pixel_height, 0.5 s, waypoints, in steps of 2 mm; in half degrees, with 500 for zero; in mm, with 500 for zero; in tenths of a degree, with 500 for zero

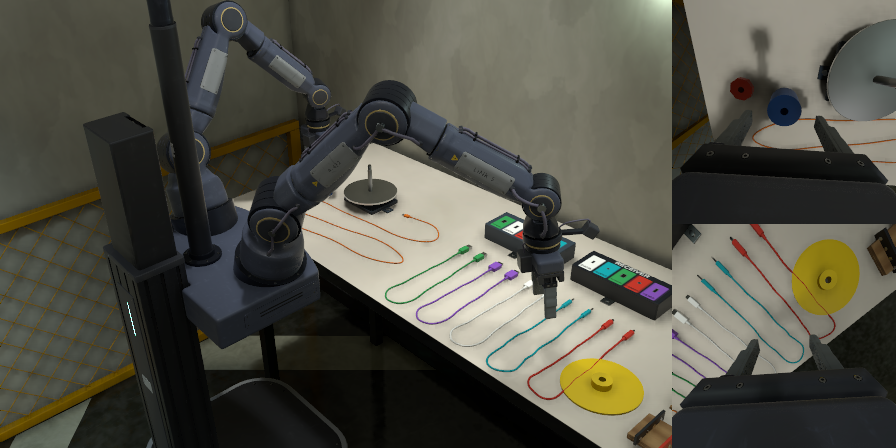R 356 846 1118, 11 99 -5, 3 -5 -100, 72. L -90 894 1849, 0 100 0, 63 0 -78, 90. Base. Camera 1777, -3 51 86, 100 5 0

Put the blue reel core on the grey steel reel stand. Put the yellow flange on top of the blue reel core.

R600355434503549487500 L320166442500500500500 B500500500
